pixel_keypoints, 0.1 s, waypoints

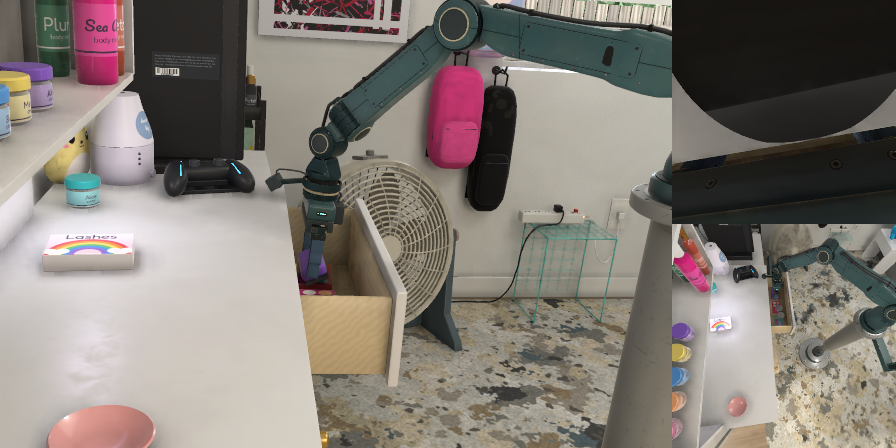R -47 65 1336, -15 94 31, -11 -33 94, 99. Camera 1163, 7 -94 -32

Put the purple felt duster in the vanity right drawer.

R483458500477572495471533503
